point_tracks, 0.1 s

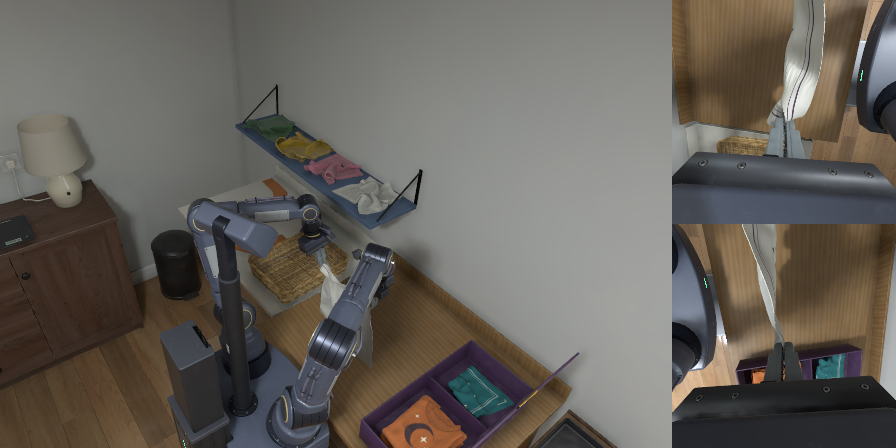R 110 235 1486, 0 65 76, 79 -47 40, 2. L -47 127 1658, 18 79 58, -78 47 -40, 2. Base. Camera 1445, 4 -80 -60
0: (373.9, 278.5, 1.396)
1: (368.9, 303.0, 1.482)
2: (374.4, 299.2, 1.491)
10: (313.6, 232.9, 1.588)
11: (318.3, 262.5, 1.653)
12: (323.5, 259.2, 1.662)
base: (0.000, 0.000, 0.000)

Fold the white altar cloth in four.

0: (373.6, 281.5, 1.403)
1: (368.8, 305.7, 1.489)
2: (374.1, 302.0, 1.498)
10: (313.4, 235.7, 1.595)
11: (318.1, 265.0, 1.660)
12: (323.3, 261.7, 1.669)
